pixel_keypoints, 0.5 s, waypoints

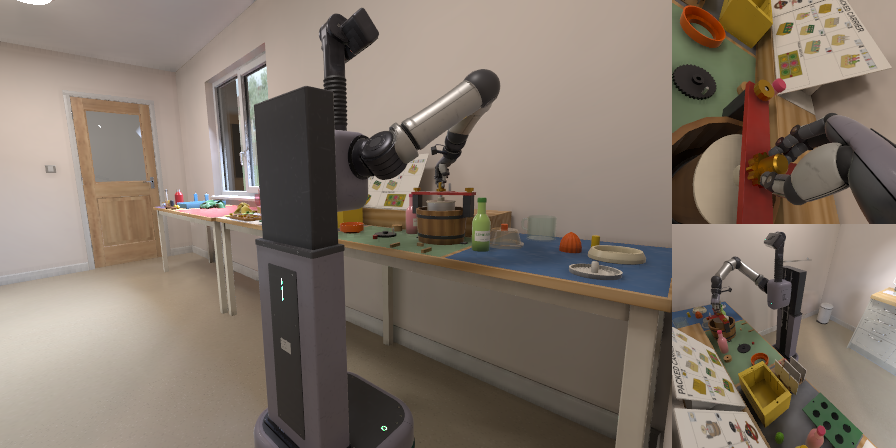R 398 -149 1204, 4 98 17, -10 -17 98, 12, tips 12 26 104, 20 51 105, 5 50 105, -9 37 47. Base. Camera 998, -3 -99 -15

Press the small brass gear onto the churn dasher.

R604396501604445506603444496t502524491i498488495m500488494r500500500 B500500500
